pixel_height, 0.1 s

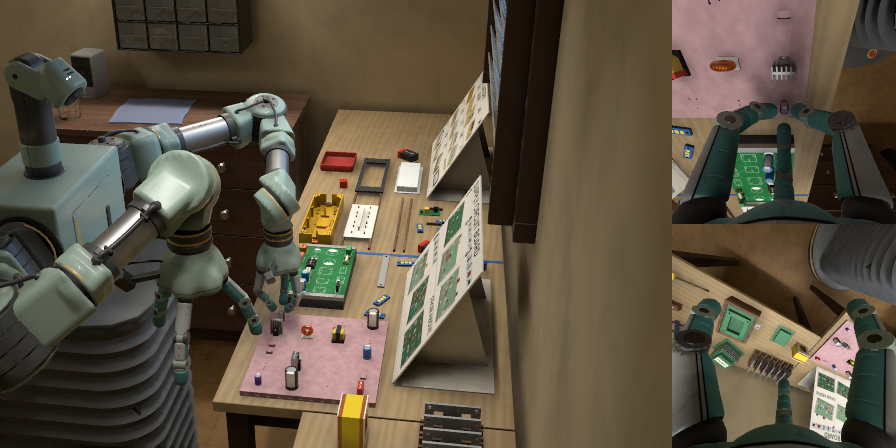R -193 666 953, 0 100 0, 14 0 99, 142, tips 0 -82 147, 71 41 147, -71 41 147. L -119 944 1478, 0 100 0, -93 0 -37, 19, tips 0 18 147, 15 -9 147, -15 -9 147. Base. Camera 984, 0 46 89, 100 0 0

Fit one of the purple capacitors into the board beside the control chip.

R198338318500500500500 L280304037500500500501t500499500i500500500m500500500 B500500500
